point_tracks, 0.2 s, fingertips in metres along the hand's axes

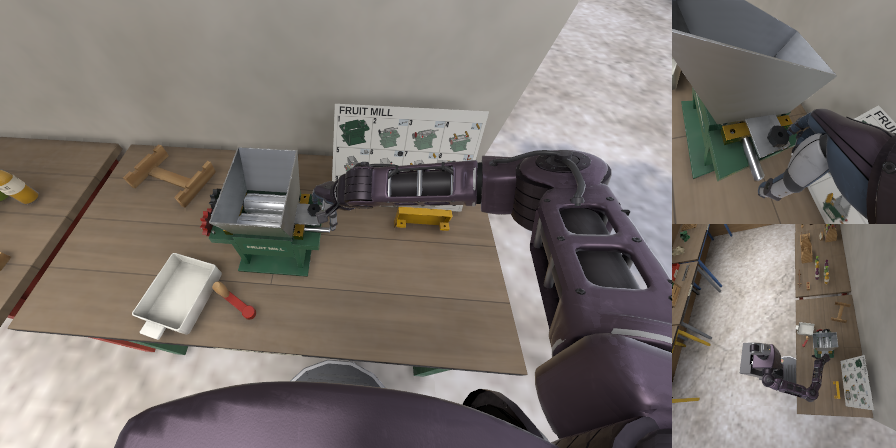R -28 -23 663, -9 59 80, -51 -72 47, 48, tips 13 0 105, 13 83 105, 5 37 62, -8 34 56, -18 33 50. Base. Head 4 58. Camera 746, 0 -53 -85
0: (326.3, 176.8, 0.567)
1: (330.4, 223.5, 0.647)
2: (316.3, 203.6, 0.679)
3 thumb: (0.013, 0.000, 0.105)
4 index: (0.013, 0.083, 0.105)
5 middle: (0.005, 0.037, 0.062)
6 ring: (-0.008, 0.034, 0.056)
7 little: (-0.018, 0.033, 0.050)
base: (0.000, 0.000, 0.000)
head: (0.078, 1.011)

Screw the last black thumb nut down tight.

0: (331.1, 181.4, 0.561)
1: (334.4, 227.7, 0.642)
2: (320.5, 208.1, 0.673)
3 thumb: (0.013, -0.001, 0.105)
4 index: (0.013, 0.077, 0.106)
